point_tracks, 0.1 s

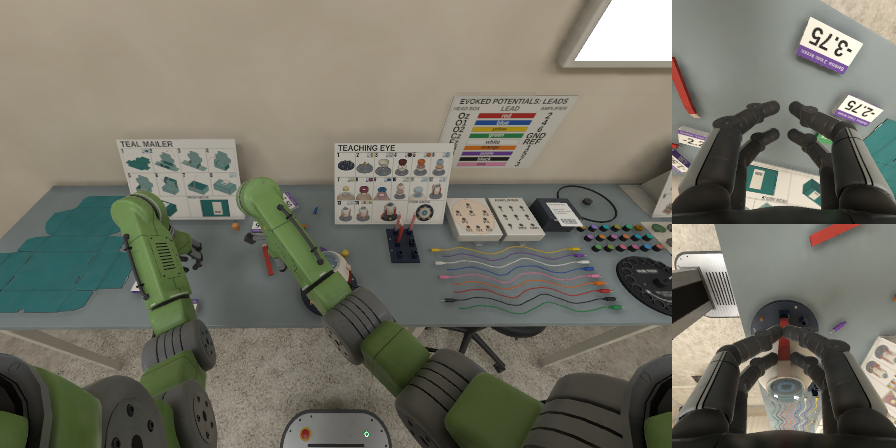R -111 105 727, 17 63 76, -1 -77 64, 0, tips 19 -7 146, 18 6 146, -18 14 147, -18 -14 147. L -430 113 775, -4 55 84, -94 27 -23, 9, tips 18 12 147, 18 -13 147, -18 -13 147, -18 12 147. Base. Head 0 50. Camera 793, 0 -64 -77
0: (280.0, 235.4, 0.635)
1: (294.1, 264.3, 0.720)
2: (294.8, 258.0, 0.733)
3: (0.019, -0.007, 0.146)
4: (0.018, 0.006, 0.146)
5: (-0.018, 0.014, 0.147)
6: (-0.018, -0.014, 0.147)
10: (168.6, 241.5, 0.674)
11: (183.1, 263.0, 0.771)
12: (193.6, 260.0, 0.778)
13: (0.018, 0.012, 0.147)
14: (0.018, -0.013, 0.147)
15: (-0.018, -0.013, 0.147)
16: (-0.018, 0.012, 0.147)
base: (0.000, 0.000, 0.000)
head: (0.001, 0.873)

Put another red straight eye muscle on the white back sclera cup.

0: (281.0, 235.4, 0.639)
1: (295.1, 264.3, 0.724)
2: (295.7, 258.1, 0.736)
3: (0.019, -0.005, 0.145)
4: (0.018, 0.004, 0.144)
5: (-0.018, 0.008, 0.145)
6: (-0.018, -0.007, 0.145)
10: (168.5, 241.4, 0.675)
11: (183.0, 263.0, 0.772)
12: (193.6, 259.9, 0.778)
head: (-0.002, 0.873)
